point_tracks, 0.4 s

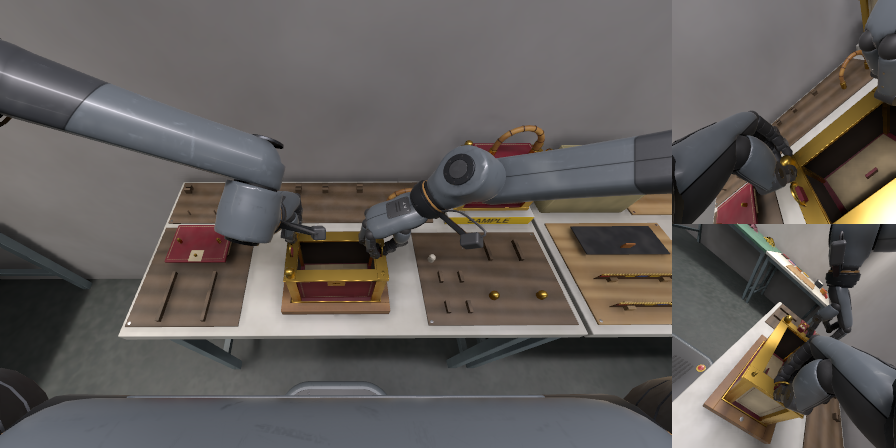R 88 52 548, -1 57 82, -100 -1 0, 0, tips 16 37 123, 24 55 125, 6 52 123, -14 42 57. L -90 17 570, 0 58 81, -5 81 -58, 11, tips 19 -33 123, 25 -62 125, 6 -59 124, -13 -41 59. Base. Head 0 55. Camera 1404, 0 -57 -82
0: (389.5, 212.8, 0.449)
1: (384.2, 249.1, 0.548)
2: (374.2, 249.0, 0.548)
3: (0.016, 0.037, 0.123)
4: (0.024, 0.055, 0.125)
5: (0.006, 0.052, 0.123)
6: (-0.014, 0.042, 0.057)
10: (282.7, 191.9, 0.473)
11: (290.3, 237.3, 0.561)
12: (292.4, 225.0, 0.579)
13: (0.019, -0.033, 0.123)
14: (0.025, -0.062, 0.125)
15: (0.006, -0.059, 0.124)
16: (-0.013, -0.041, 0.059)
base: (0.000, 0.000, 0.000)
head: (-0.001, 0.960)

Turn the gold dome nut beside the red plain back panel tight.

0: (389.7, 214.5, 0.452)
1: (384.8, 250.2, 0.550)
2: (374.7, 250.2, 0.550)
3: (0.024, 0.074, 0.103)
4: (0.022, 0.028, 0.110)
5: (0.006, 0.036, 0.113)
6: (-0.013, 0.042, 0.057)
10: (281.8, 191.1, 0.471)
11: (287.3, 233.6, 0.564)
12: (294.3, 227.5, 0.573)
13: (0.016, -0.044, 0.120)
14: (0.024, -0.054, 0.122)
15: (0.006, -0.055, 0.122)
16: (-0.013, -0.043, 0.056)
head: (0.001, 0.960)
